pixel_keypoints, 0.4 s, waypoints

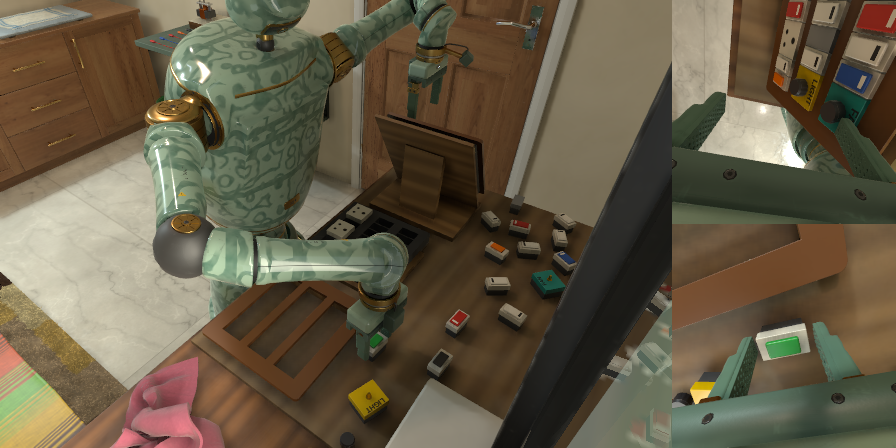R 72 216 827, 1 77 63, 67 -47 57, 57. L 218 -291 1117, 1 77 64, -59 52 -62, 110. Base. Camera 740, -1 -77 -64

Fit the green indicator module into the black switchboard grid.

R541608499534680516542666483 L592253500
